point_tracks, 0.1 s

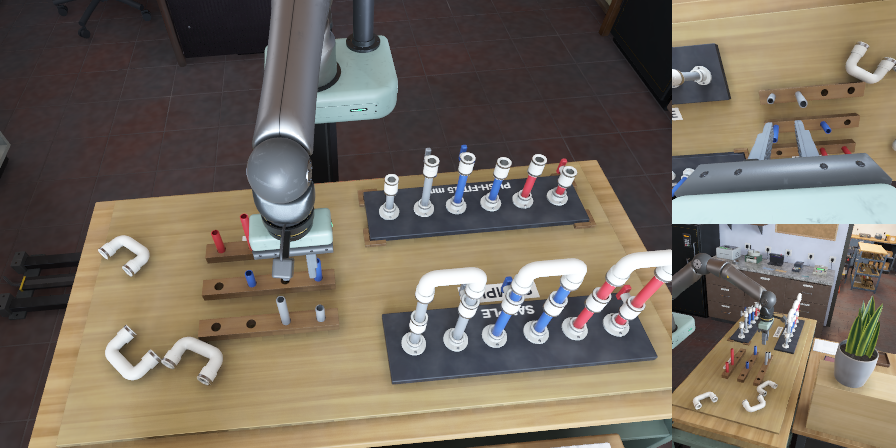R -57 71 761, 4 60 80, -100 9 -2, 30. Base. Camera 803, -4 -60 -80
0: (288.8, 222.2, 0.665)
1: (313.9, 267.6, 0.761)
2: (281.5, 270.6, 0.760)
base: (0.000, 0.000, 0.000)

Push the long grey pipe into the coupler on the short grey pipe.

0: (270.2, 239.4, 0.664)
1: (297.6, 283.0, 0.760)
2: (265.1, 286.0, 0.759)
